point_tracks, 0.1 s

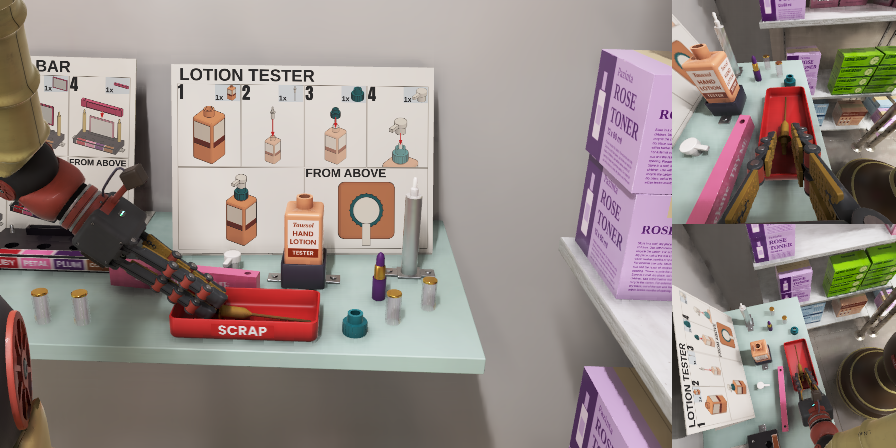R -169 93 935, 78 58 24, -1 39 -92, 24. Camera 487, 2 -92 -38
0: (130.0, 241.0, 0.906)
1: (209.7, 285.4, 0.955)
2: (203.8, 301.5, 0.915)

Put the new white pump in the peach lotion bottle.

0: (124.4, 221.6, 0.896)
1: (205.0, 267.8, 0.945)
2: (198.5, 283.7, 0.905)
